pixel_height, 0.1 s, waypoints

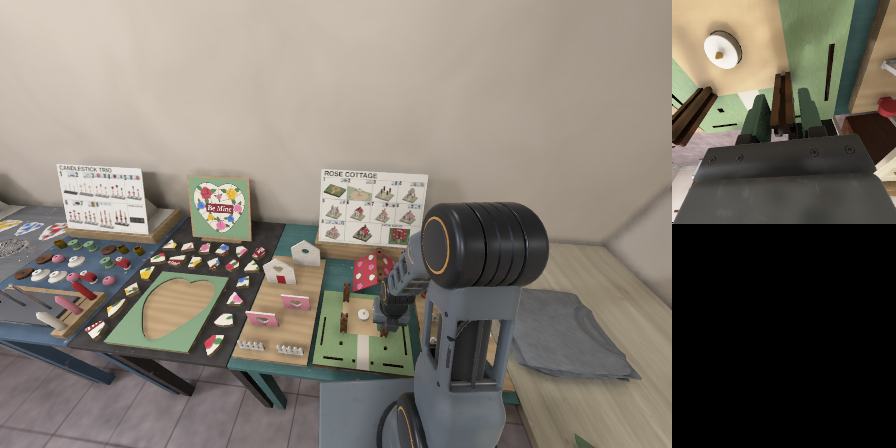R 155 686 315, 0 100 1, 99 0 -11, 35. Base. Camera 766, 0 66 75, 100 0 0

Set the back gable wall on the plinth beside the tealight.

R386321090500501500500 B500500500
